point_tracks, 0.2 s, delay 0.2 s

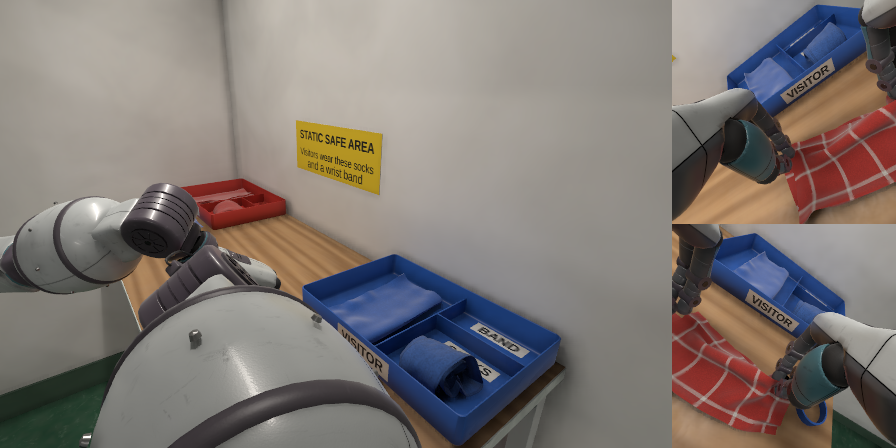R -43 249 492, -2 93 36, 78 -21 58, 0, tips 21 49 153, 32 63 154, 6 61 154. L -144 189 641, -2 94 35, -85 17 -50, 0, tips 20 -52 152, 31 -66 155, 5 -64 155. Base. Camera 477, 1 -93 -36
0: (301.7, 334.3, 0.448)
1: (296.8, 411.3, 0.486)
2: (309.2, 403.8, 0.498)
3: (0.021, 0.049, 0.153)
4: (0.032, 0.063, 0.154)
5: (0.006, 0.061, 0.154)
10: (248.6, 269.8, 0.600)
11: (247.6, 332.5, 0.636)
12: (258.6, 328.9, 0.646)
13: (0.020, -0.052, 0.152)
14: (0.031, -0.066, 0.155)
15: (0.005, -0.064, 0.155)
base: (0.000, 0.000, 0.000)

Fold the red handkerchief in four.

0: (301.7, 333.6, 0.447)
1: (296.7, 410.9, 0.484)
2: (309.2, 403.4, 0.496)
3: (0.025, 0.079, 0.140)
4: (0.029, 0.047, 0.146)
5: (0.007, 0.052, 0.149)
10: (248.5, 270.0, 0.600)
11: (247.5, 332.7, 0.636)
12: (258.6, 329.0, 0.646)
13: (0.021, -0.048, 0.152)
14: (0.031, -0.069, 0.155)
15: (0.005, -0.069, 0.155)
